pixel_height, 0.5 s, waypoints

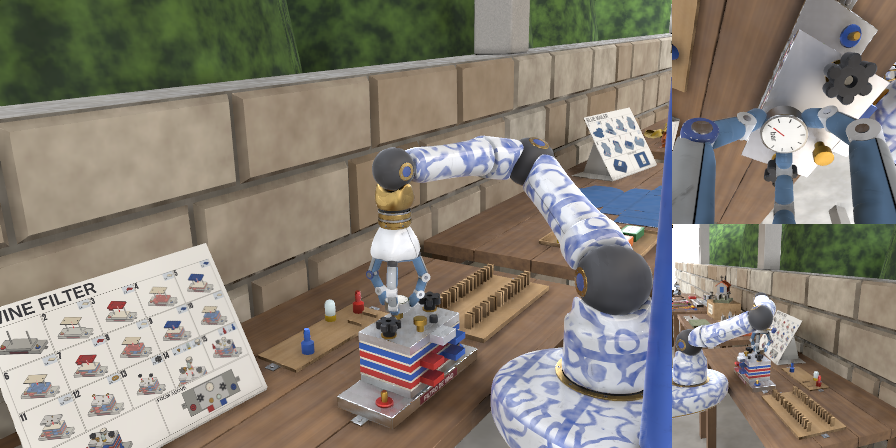R 88 473 1102, 0 100 1, 73 1 -69, 39, tips 0 -28 146, 24 14 145, -23 14 146. Base. Camera 630, -1 28 96, 100 5 0

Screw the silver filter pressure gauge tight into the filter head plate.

R396301157500624501485t500518493i477487488m522487488 B500500500
